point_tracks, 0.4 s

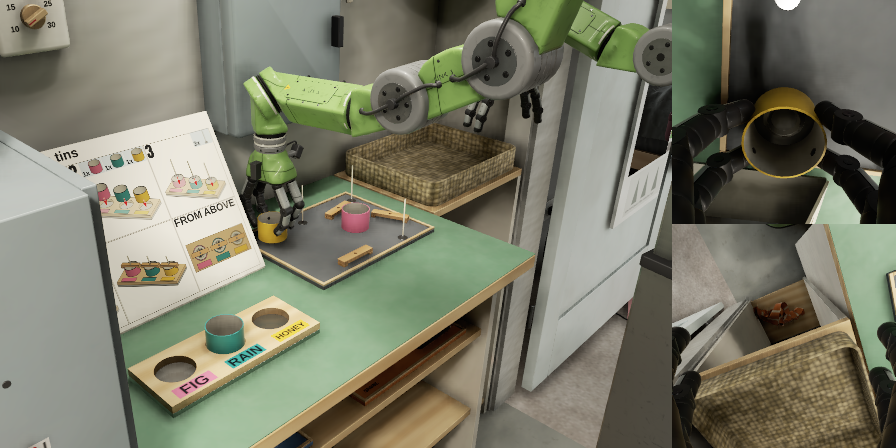R 343 -216 1374, -1 89 45, -91 18 -38, 126, tips 18 -74 147, 18 74 147, -18 74 147, -18 -74 147. L -123 -5 1298, -2 90 44, 81 27 -52, 40, tips 19 28 146, 18 -28 146, -18 -29 146, -18 29 146. Base. Camera 624, 1 -89 -45
0: (509.8, 59.3, 1.321)
1: (530.7, 113.9, 1.402)
2: (472.6, 122.2, 1.347)
3: (0.018, -0.074, 0.147)
4: (0.018, 0.074, 0.147)
5: (-0.018, 0.074, 0.147)
6: (-0.018, -0.074, 0.147)
10: (269.8, 162.5, 1.245)
11: (283.3, 224.8, 1.282)
12: (259.8, 216.4, 1.314)
13: (0.019, 0.028, 0.146)
14: (0.018, -0.028, 0.146)
15: (-0.018, -0.029, 0.146)
16: (-0.018, 0.029, 0.146)
base: (0.000, 0.000, 0.000)

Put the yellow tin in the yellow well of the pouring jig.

0: (510.0, 59.3, 1.321)
1: (530.8, 113.9, 1.402)
2: (472.7, 122.2, 1.347)
10: (271.1, 130.2, 1.196)
11: (282.1, 194.9, 1.237)
12: (263.5, 188.8, 1.261)
13: (0.018, 0.020, 0.144)
14: (0.018, -0.016, 0.143)
15: (-0.018, -0.015, 0.143)
16: (-0.018, 0.016, 0.143)
